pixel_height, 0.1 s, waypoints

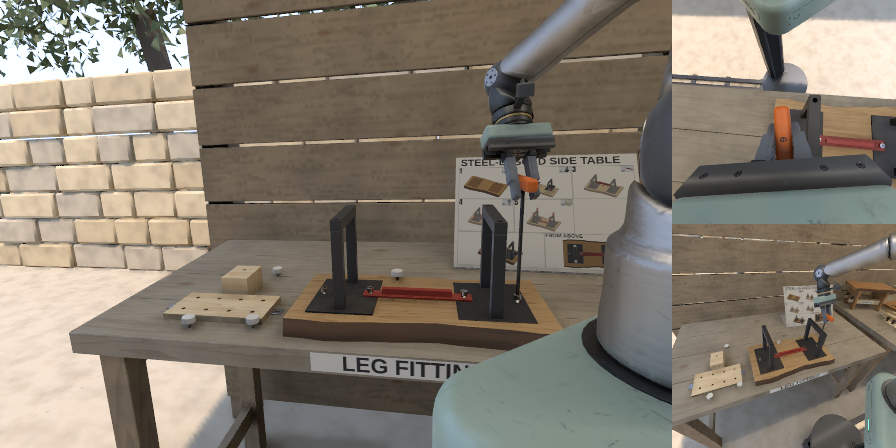R 317 119 711, -2 86 -51, -100 0 4, 19. Camera 355, -1 22 98, 100 4 0

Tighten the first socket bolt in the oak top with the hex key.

R523191236500519500481
